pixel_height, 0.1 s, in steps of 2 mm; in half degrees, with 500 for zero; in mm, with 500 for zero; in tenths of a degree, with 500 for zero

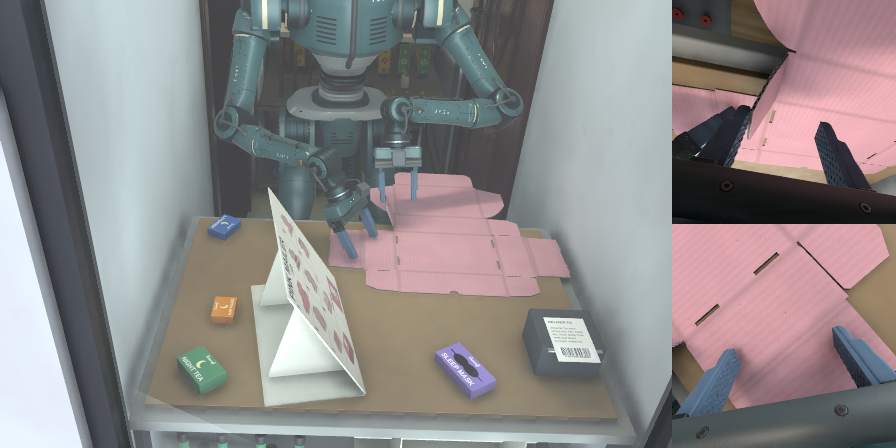R 100 939 1283, 45 85 -26, -50 0 -87, 90. L 187 883 1397, 7 90 -43, 100 -8 1, 63. Base. Camera 1769, 2 57 82, 100 -4 0

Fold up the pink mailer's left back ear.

R361245409501499502501 L395202435501500504464 B500500500
